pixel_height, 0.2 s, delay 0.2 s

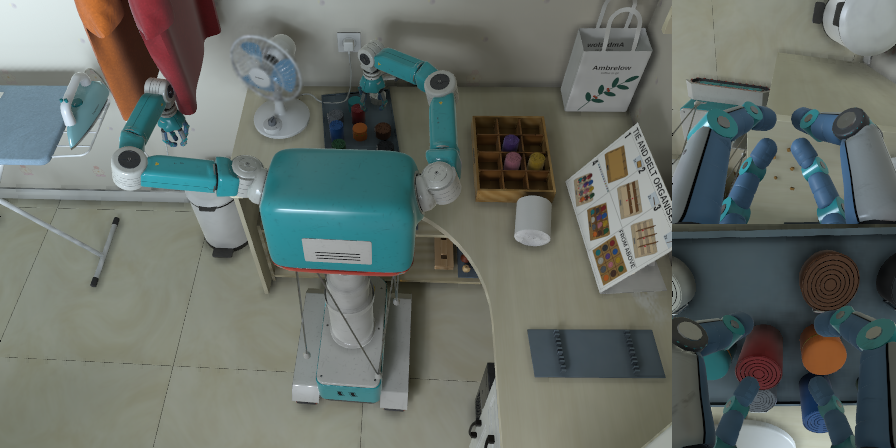R 26 1501 1587, 0 100 0, -68 0 -74, 60, tips 0 -37 123, 36 0 123, 0 36 123, -37 0 123. L -606 1422 1375, -1 100 -1, -73 0 68, 20, tips 0 17 123, 17 0 123, 0 -17 123, -17 0 123. Base. Camera 1621, -6 81 58, 100 7 0

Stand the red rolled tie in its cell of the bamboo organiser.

R357102102501499500501t500500500i500500500m500500500r500500500 L178139198500500500499i500500500m500500500r501500500 B500500500
